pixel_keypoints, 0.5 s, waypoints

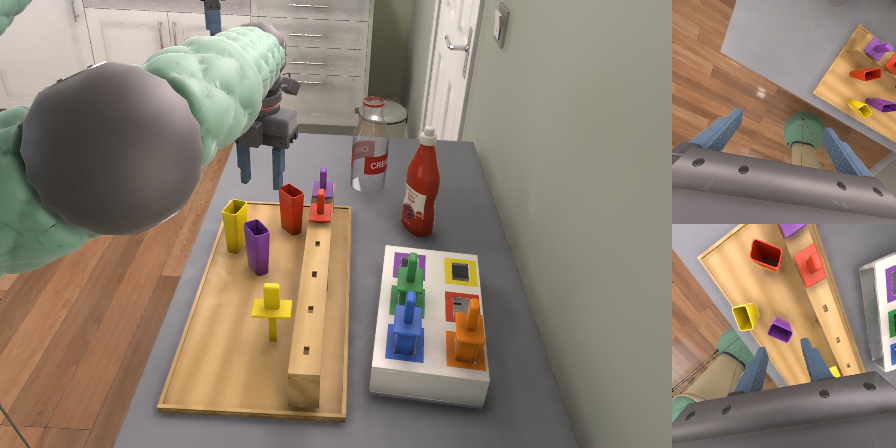R -122 -76 989, -3 83 56, 95 20 -23, 46. L -243 -380 1190, -4 83 56, 25 55 -80, 110. Camera 690, 4 -83 -56

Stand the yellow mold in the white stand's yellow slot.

R392328566379417562413429562 L373128501381228501375200501
